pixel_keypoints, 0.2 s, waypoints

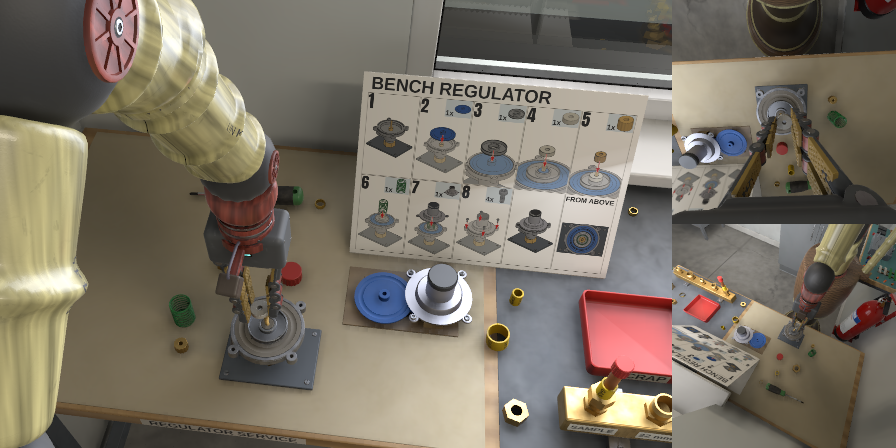R -102 105 927, 0 61 79, -99 -10 7, 23. Camera 950, 1 -61 -79

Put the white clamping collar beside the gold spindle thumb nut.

R392552504416630503389625503
